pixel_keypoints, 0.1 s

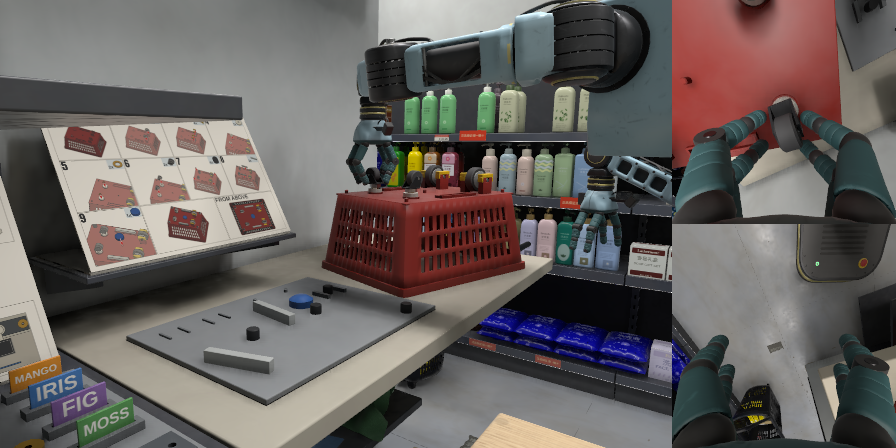R 651 48 1240, 0 99 17, -85 9 -51, 112, tips 19 -66 131, 19 66 131, -19 66 131, -19 -66 131. L 85 -108 1164, 1 99 17, -94 6 -34, 34, tips 19 25 131, 19 -26 131, -19 -25 131, -19 25 131. Base. Camera 303, 0 -99 -17

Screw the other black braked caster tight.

R761456500 L534353499527431500540430498t500488500i500513500m500512500r500488500 B500500500
